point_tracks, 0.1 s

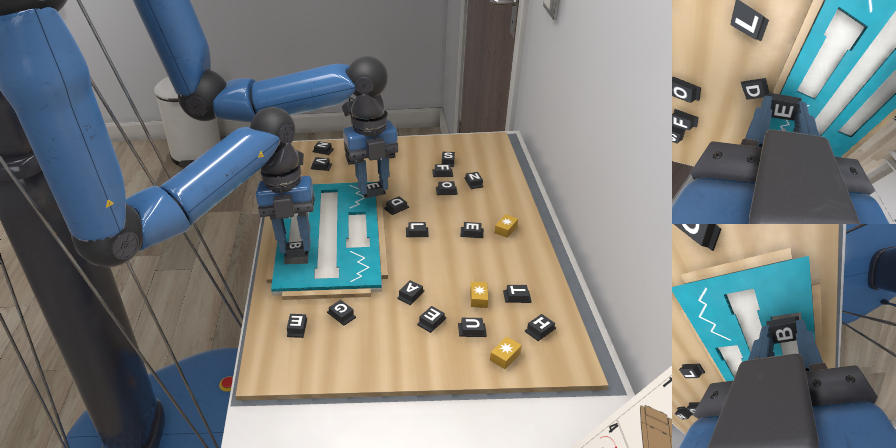R -76 35 1202, 13 86 49, -99 10 9, 33. L 74 -80 1305, 8 83 56, -97 20 -15, 33. Base. Camera 1590, -6 -80 -60
0: (282.5, 183.8, 1.142)
1: (308.0, 240.4, 1.199)
2: (279.6, 243.3, 1.204)
10: (368.9, 128.4, 1.238)
11: (359.3, 185.5, 1.301)
12: (384.8, 180.5, 1.309)
base: (0.000, 0.000, 0.000)

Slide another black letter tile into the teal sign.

0: (282.6, 184.4, 1.143)
1: (305.8, 241.2, 1.200)
2: (282.1, 243.6, 1.204)
10: (368.8, 128.3, 1.238)
11: (361.3, 184.9, 1.302)
12: (382.6, 180.7, 1.308)
